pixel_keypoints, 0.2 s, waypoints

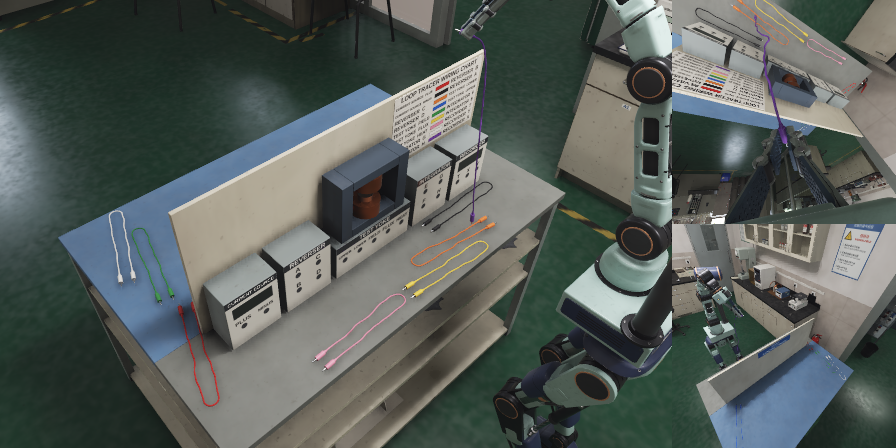R 305 -444 1293, -55 54 64, -14 69 -71, 11. Base. Camera 2096, 0 -71 -70

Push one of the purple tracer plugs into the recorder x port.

R673145502634202499634208505
